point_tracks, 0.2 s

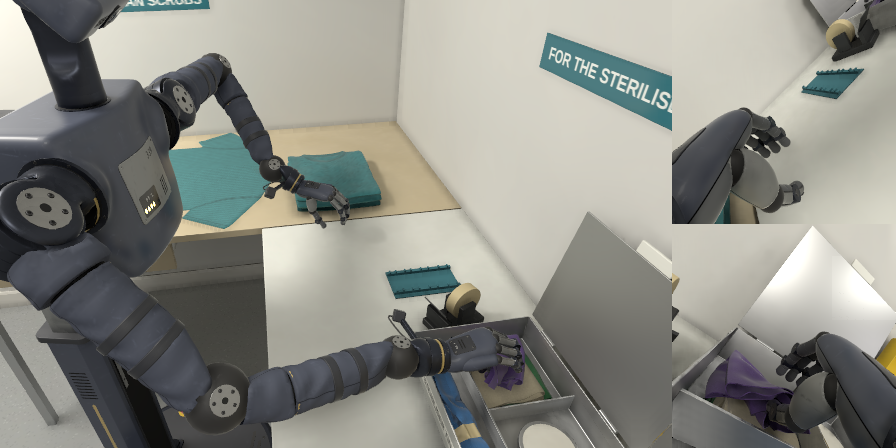R 311 261 851, 68 54 50, 72 -64 -28, 31, tips 15 23 124, 21 70 125, 4 70 125, -13 69 122, -27 72 109. L -9 -6 1248, 38 81 44, -90 21 39, 45, tips 15 -17 124, 21 -77 126, 3 -77 125, -12 -77 121, -28 -80 109. Base. Camera 1611, -1 -83 -56
0: (464.1, 333.5, 0.791)
1: (486.6, 366.9, 0.858)
2: (508.6, 352.1, 0.844)
3: (0.015, 0.023, 0.124)
4: (0.021, 0.070, 0.125)
5: (0.004, 0.070, 0.125)
6: (-0.013, 0.069, 0.122)
7: (-0.027, 0.072, 0.109)
10: (314.8, 184.3, 1.196)
11: (321.5, 223.2, 1.261)
12: (342.4, 218.3, 1.236)
13: (0.015, -0.017, 0.124)
14: (0.021, -0.077, 0.126)
15: (0.003, -0.077, 0.125)
16: (-0.012, -0.077, 0.121)
17: (-0.028, -0.080, 0.109)
base: (0.000, 0.000, 0.000)

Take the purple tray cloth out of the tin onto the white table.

0: (462.9, 333.6, 0.790)
1: (486.5, 366.2, 0.857)
2: (505.6, 353.5, 0.844)
3: (0.015, 0.026, 0.124)
4: (0.021, 0.065, 0.125)
5: (0.004, 0.065, 0.125)
6: (-0.013, 0.063, 0.122)
7: (-0.027, 0.067, 0.109)
10: (314.8, 184.3, 1.196)
11: (321.5, 223.1, 1.261)
12: (342.3, 218.3, 1.236)
